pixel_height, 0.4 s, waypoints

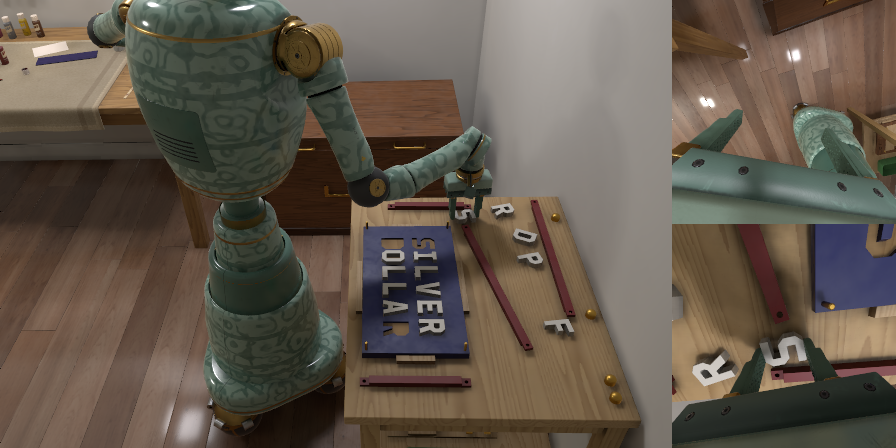R 286 1034 1223, 0 100 0, -100 0 -8, 53. L -440 982 1786, 0 100 0, 85 0 -53, 110. Base. Camera 1055, -3 65 76, 100 5 0

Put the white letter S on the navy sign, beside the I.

R457204069500503500490 L215097073
